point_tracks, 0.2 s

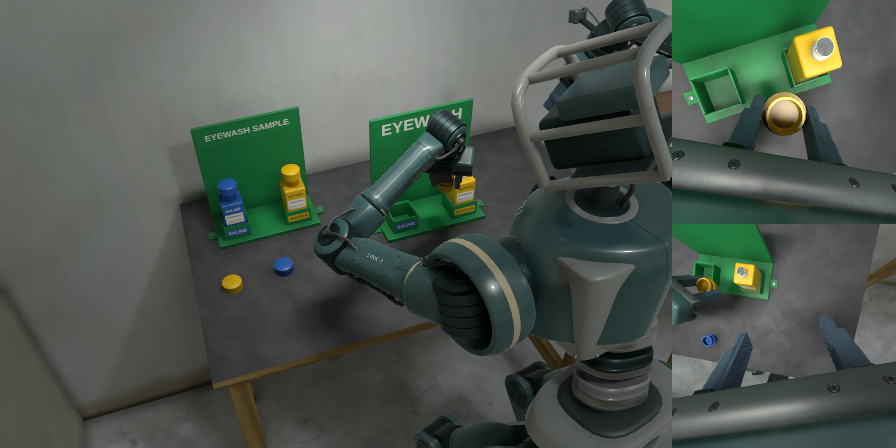R 454 -254 1223, -21 47 86, 78 -44 44, 73. L 244 -94 1359, 15 41 90, 97 10 -21, 41. Base. Camera 997, -6 -75 -66
0: (597.2, 52.8, 1.121)
1: (548.0, 103.8, 1.203)
2: (576.8, 87.5, 1.244)
10: (445.2, 152.9, 1.251)
11: (458.7, 181.9, 1.353)
12: (431.1, 179.6, 1.366)
base: (0.000, 0.000, 0.000)

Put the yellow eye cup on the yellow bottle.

0: (597.3, 52.8, 1.121)
1: (548.0, 103.8, 1.203)
2: (576.8, 87.5, 1.244)
10: (459.2, 141.5, 1.253)
11: (470.5, 170.9, 1.356)
12: (444.8, 168.8, 1.367)
